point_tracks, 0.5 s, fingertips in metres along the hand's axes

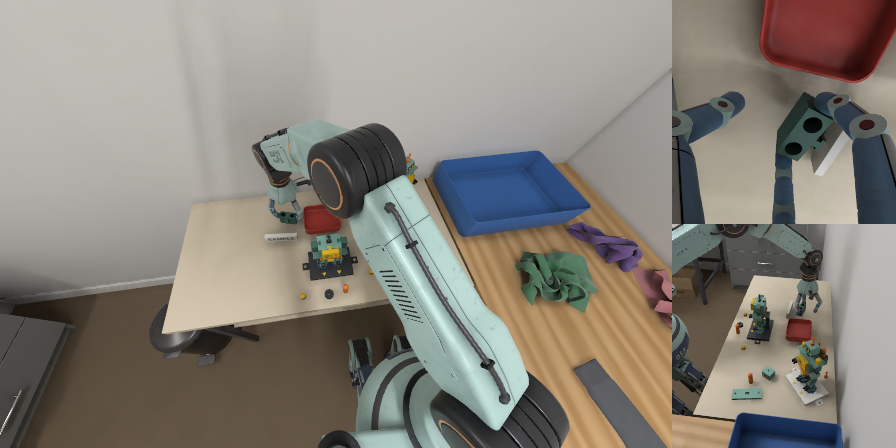R -163 -48 783, 0 53 85, -16 84 -52, 69, tips 0 -47 147, 35 20 153, -36 20 152. Base. Camera 704, 0 -53 -85
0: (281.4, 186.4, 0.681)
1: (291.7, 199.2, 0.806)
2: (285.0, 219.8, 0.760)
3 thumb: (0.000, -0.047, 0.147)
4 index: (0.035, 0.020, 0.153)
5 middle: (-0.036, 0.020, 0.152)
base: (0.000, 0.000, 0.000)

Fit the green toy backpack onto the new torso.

0: (300.6, 184.1, 0.584)
1: (306.2, 201.0, 0.705)
2: (304.8, 221.0, 0.666)
4 index: (0.029, 0.019, 0.152)
5 middle: (-0.030, 0.019, 0.152)
